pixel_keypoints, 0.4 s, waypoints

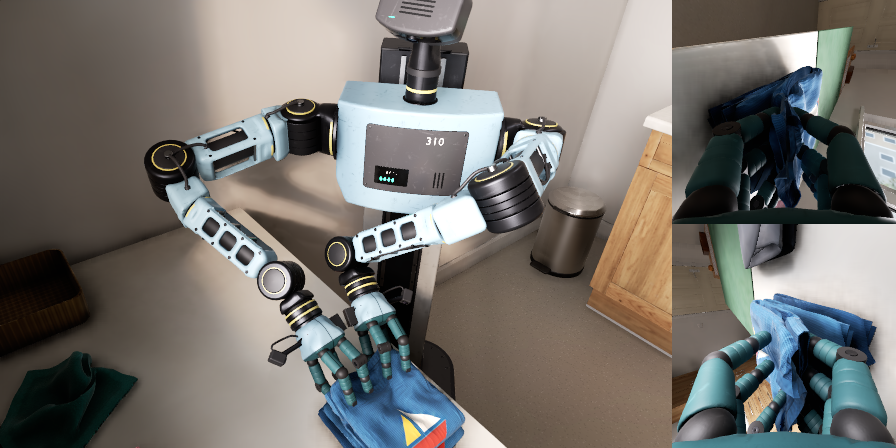R 27 274 817, 55 81 -21, -37 46 81, 24, tips 18 -21 131, 19 19 131, -19 19 131, -19 -19 131. L 99 249 870, 35 88 -33, 26 -43 -86, 4, tips 18 11 130, 19 -9 130, -19 -9 130, -19 9 130. Base. Camera 759, 3 -83 -56

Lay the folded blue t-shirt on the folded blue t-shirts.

R477655494525745485511755502t500491500i500510500m500509500r500490500 L531617500558712503555716497t500491496i500515493m500514493r500485493 B500500500
